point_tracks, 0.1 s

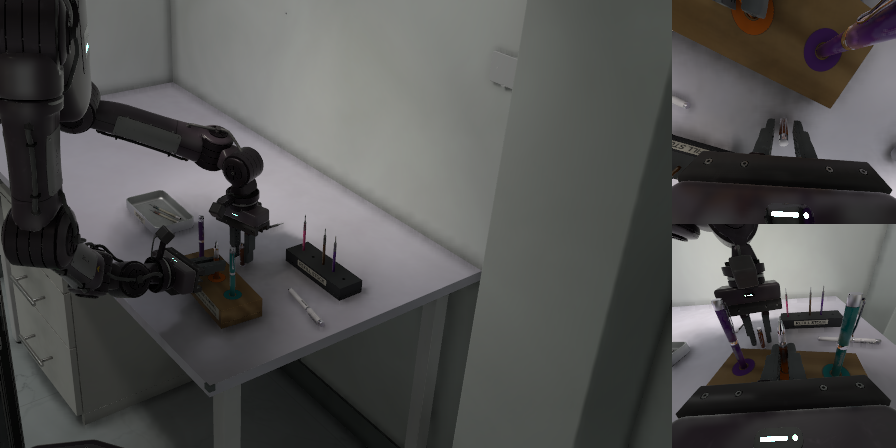R -240 80 1734, 69 -11 71, 69 39 -61, 10. L -202 64 1861, -6 87 49, -81 -33 49, 25. Base. Camera 998, 6 -87 -48
0: (165.7, 271.5, 1.649)
1: (211.1, 259.7, 1.743)
2: (220.0, 265.8, 1.725)
10: (241.7, 203.7, 1.803)
11: (233.4, 249.3, 1.873)
12: (249.4, 256.5, 1.850)
base: (0.000, 0.000, 0.000)

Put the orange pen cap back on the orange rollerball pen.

0: (165.7, 271.5, 1.649)
1: (212.4, 260.6, 1.741)
2: (218.6, 264.8, 1.728)
10: (241.6, 203.5, 1.803)
11: (237.8, 251.1, 1.867)
12: (245.0, 254.3, 1.857)
